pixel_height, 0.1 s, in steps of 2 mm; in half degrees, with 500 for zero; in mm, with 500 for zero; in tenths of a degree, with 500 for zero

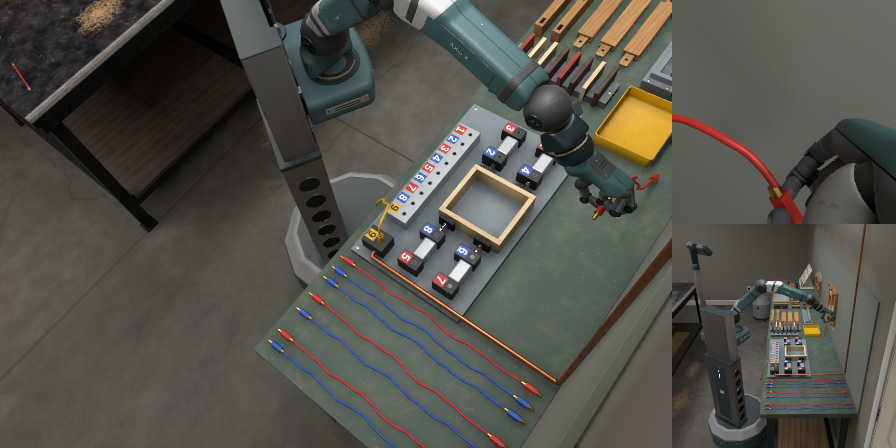R 333 947 502, 6 98 -19, 76 -17 -63, 2, tips 17 34 106, 18 58 107, 7 46 63. Base. Camera 2100, -14 87 48, 99 16 0

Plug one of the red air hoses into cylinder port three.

R604188602506505498498t502512494i502489494m500500500 B500500500
